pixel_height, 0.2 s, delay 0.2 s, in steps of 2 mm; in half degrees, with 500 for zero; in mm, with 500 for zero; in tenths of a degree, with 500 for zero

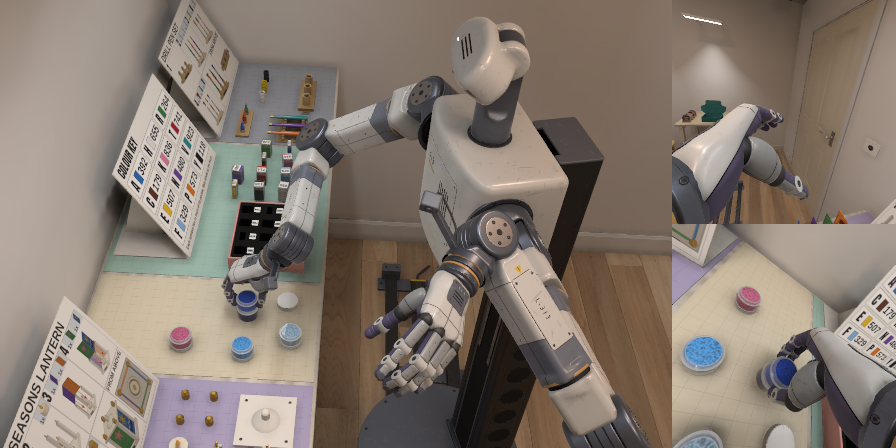R -158 1339 1160, 0 100 -1, -98 0 22, 42, tips 16 17 124, 24 73 125, 6 75 125, -10 43 56, -22 42 51. L 83 790 603, -76 56 -34, -9 43 90, 96, tips 15 12 123, 21 -106 124, 4 -106 125, -13 -107 122, -28 -104 102. Base. Camera 2192, 2 69 73, 100 -3 0

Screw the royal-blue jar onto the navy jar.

R246300424501524500485t503535489i498482495m500482494r500500500l501499501 L377350701 B500500500
